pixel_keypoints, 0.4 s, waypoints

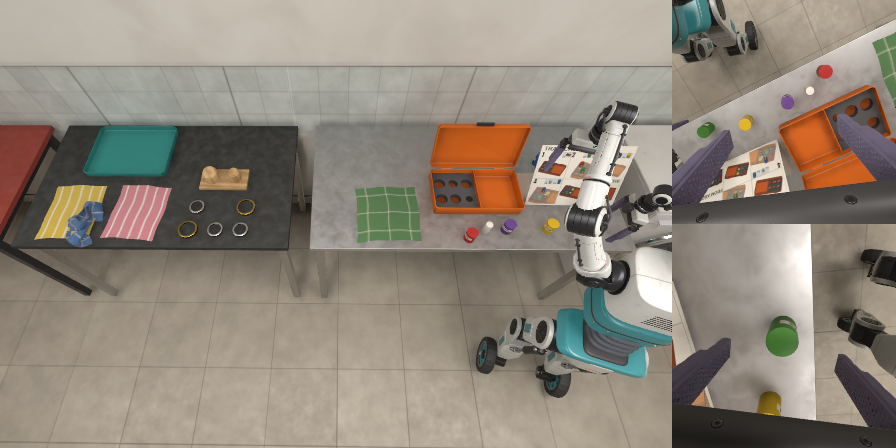R 1177 8 1580, -13 45 88, -25 85 -47, 128. L 780 -174 1226, 1 48 87, -95 -27 16, 128. Base. Camera 1530, -1 -48 -87

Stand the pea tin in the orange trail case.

R792482500 L706420563672443563716457551
